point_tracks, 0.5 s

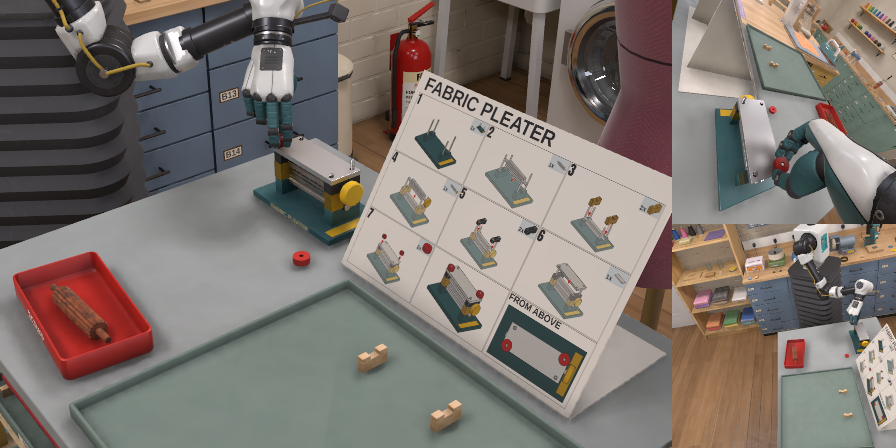R -84 -139 1515, 1 85 52, -5 52 -85, 16, tips 15 31 124, 23 60 125, 6 63 126, -10 43 56, -22 42 51. Base. Camera 786, 0 -85 -52
0: (278.2, 62.1, 1.452)
1: (282.8, 128.9, 1.530)
2: (280.5, 139.2, 1.499)
3: (0.015, 0.031, 0.124)
4: (0.023, 0.060, 0.125)
5: (0.006, 0.063, 0.126)
6: (-0.010, 0.043, 0.056)
7: (-0.022, 0.042, 0.051)
base: (0.000, 0.000, 0.000)

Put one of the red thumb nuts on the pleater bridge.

0: (276.9, 61.7, 1.452)
1: (277.0, 127.5, 1.533)
2: (282.9, 139.8, 1.496)
3: (0.015, 0.026, 0.124)
4: (0.023, 0.066, 0.125)
5: (0.006, 0.069, 0.126)
6: (-0.011, 0.042, 0.056)
7: (-0.021, 0.042, 0.051)
